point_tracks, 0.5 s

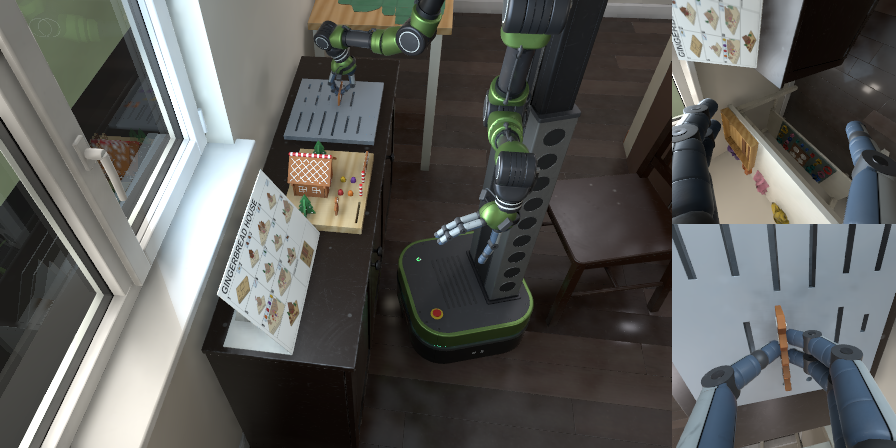R 15 -499 2112, -11 60 79, -98 -17 0, 2, tips 0 -10 144, 12 9 146, -12 8 146. L 301 56 1339, -61 66 44, 78 38 51, 126, tips 0 75 145, 12 -74 147, -12 -74 147. Base. Camera 2161, -5 -65 -76
0: (342.9, 63.1, 2.018)
1: (342.0, 90.1, 2.112)
2: (336.3, 89.1, 2.112)
3: (0.000, -0.010, 0.144)
4: (0.012, 0.009, 0.146)
5: (-0.012, 0.008, 0.146)
10: (499.7, 213.0, 1.286)
11: (482.1, 257.4, 1.376)
12: (441.2, 235.3, 1.302)
13: (0.000, 0.075, 0.145)
14: (0.012, -0.074, 0.147)
15: (-0.012, -0.074, 0.147)
base: (0.000, 0.000, 0.000)

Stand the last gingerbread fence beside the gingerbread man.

0: (352.1, 84.1, 1.912)
1: (345.2, 110.4, 2.008)
2: (339.8, 108.7, 2.005)
3: (0.000, 0.003, 0.138)
4: (0.012, -0.003, 0.141)
5: (-0.012, -0.003, 0.141)
10: (500.0, 213.7, 1.285)
11: (482.3, 257.9, 1.376)
12: (441.5, 235.9, 1.301)
